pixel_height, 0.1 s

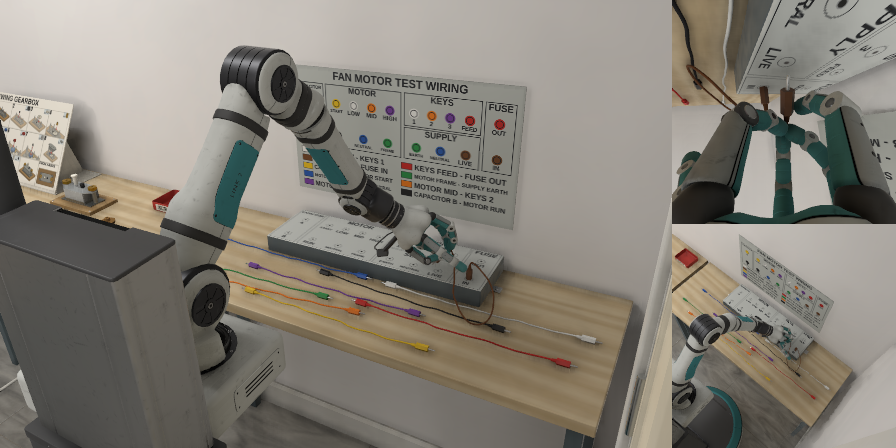R 224 703 1200, 81 59 5, 50 -73 47, 0, tips 0 -7 134, 30 -10 146, 6 4 135, -5 5 136, -111 -36 130. Base. Camera 814, -2 46 89, 100 5 0

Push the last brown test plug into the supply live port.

R450248111500500498510t500519480i500500500m487486483r513484482l500500499 B500500500
